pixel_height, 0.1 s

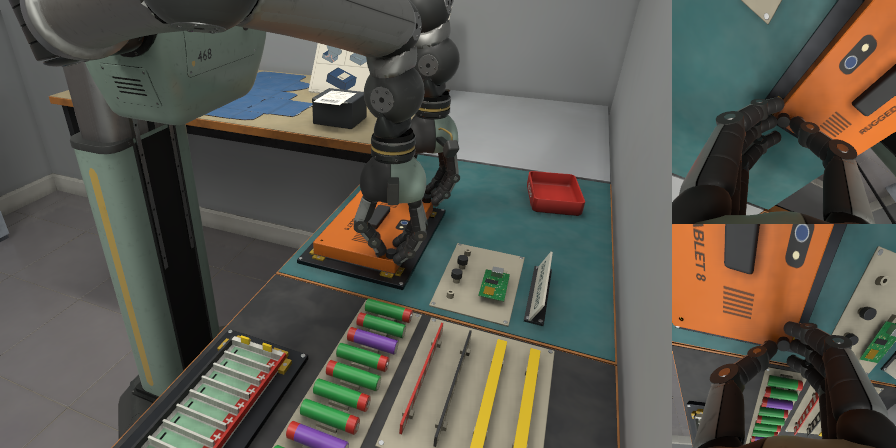R 79 414 645, 3 100 0, 100 -3 -8, 14, tips 0 -17 145, 23 9 147, 0 15 147, -23 9 147. L 160 414 826, 2 100 0, -99 2 -15, 14, tips 0 16 145, 23 -9 147, 0 -16 147, -23 -9 147. Base. Camera 467, -1 50 86, 100 1 0

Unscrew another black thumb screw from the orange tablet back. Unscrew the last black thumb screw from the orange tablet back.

R391245053500500500498t500502499i500496500m500499499r500496500 L426191053500500500499t500498498i500504500m500501499r500504500 B500500500
